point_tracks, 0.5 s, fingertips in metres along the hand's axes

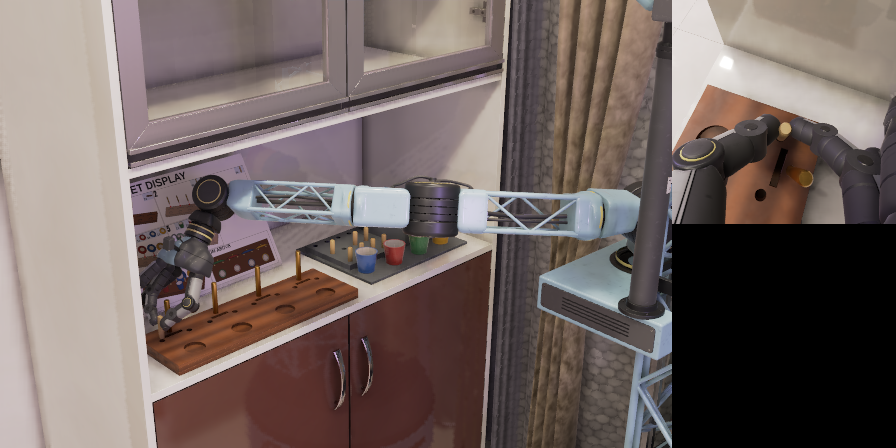R -362 194 1913, -37 90 -23, -86 -24 46, 6, tips 0 -15 176, 30 103 174, 0 14 178, -30 94 176. Camera 970, -1 -93 -37
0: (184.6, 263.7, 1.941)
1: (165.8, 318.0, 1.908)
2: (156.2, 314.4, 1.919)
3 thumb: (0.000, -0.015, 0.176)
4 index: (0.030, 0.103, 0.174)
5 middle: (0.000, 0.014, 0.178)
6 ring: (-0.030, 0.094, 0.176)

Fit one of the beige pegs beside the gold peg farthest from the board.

0: (185.2, 268.9, 1.943)
1: (165.3, 322.7, 1.912)
2: (157.9, 320.0, 1.921)
3 thumb: (0.000, -0.006, 0.172)
4 index: (0.030, 0.108, 0.170)
5 middle: (0.000, -0.001, 0.171)
6 ring: (-0.030, 0.095, 0.176)
